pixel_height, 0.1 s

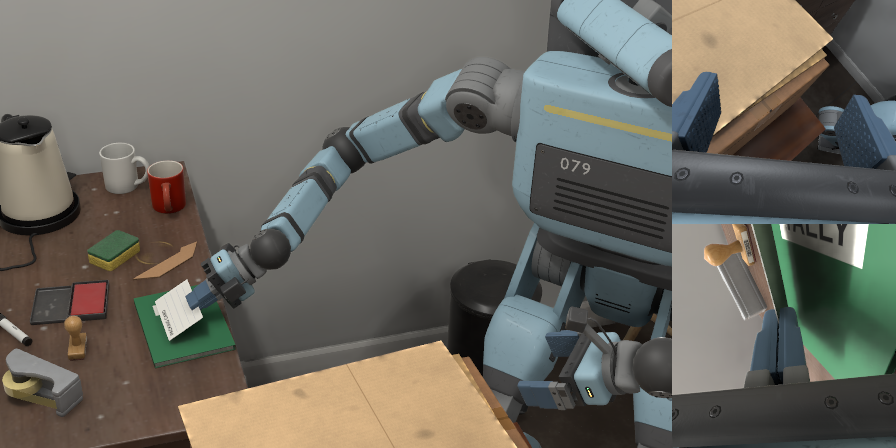R -272 1169 1523, -82 48 -31, 45 88 16, 0. L 287 950 1081, -75 43 49, 50 -11 86, 94. Camera 1226, 0 55 84, 100 1 0

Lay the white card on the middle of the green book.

R195304049500500501500
